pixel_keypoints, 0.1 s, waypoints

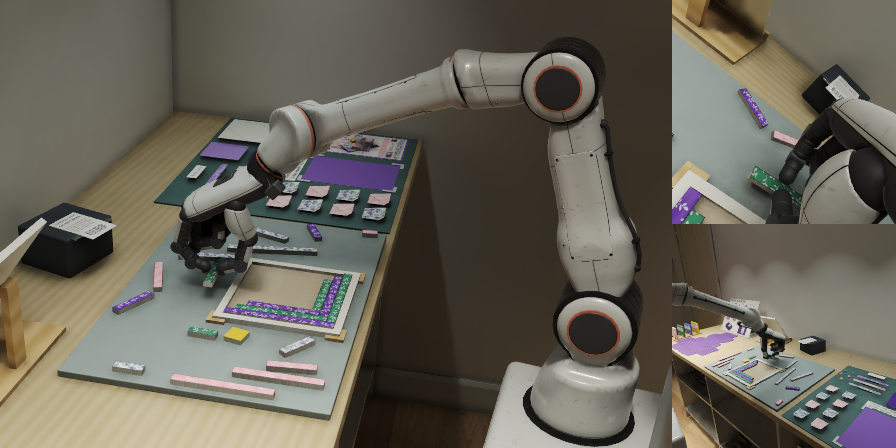R -204 81 1516, -5 90 43, -99 -11 11, 0, tips 25 51 155, 26 81 157, 9 62 91, -14 59 81, -31 59 74. Base. Camera 782, 6 -90 -43

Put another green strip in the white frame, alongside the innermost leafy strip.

R391473491396573490385568494t501506497i501495497m500501499r499502499l501500500 B500501500
